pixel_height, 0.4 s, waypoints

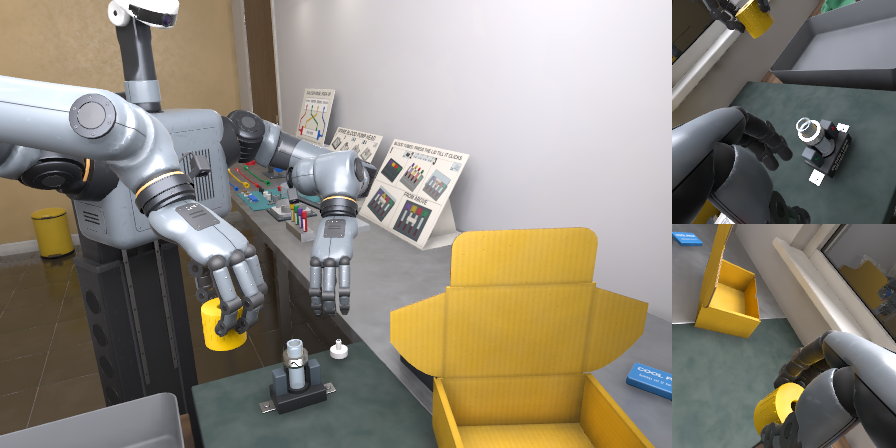R -137 261 499, -1 100 0, 84 1 -54, 37, tips 17 20 124, 26 71 124, 6 77 124, -14 68 120. L -27 358 718, 0 100 -1, 12 1 99, 50, tips 17 -13 124, 27 -80 125, 6 -80 124, -16 -80 121. Base. Camera 496, -1 30 95, 100 4 0

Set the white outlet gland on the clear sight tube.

R226310235500500500485t501526493i501490498m500486496r499499500 L340321073498500500501t500500500i500499500m500500500r500499500 B500500500
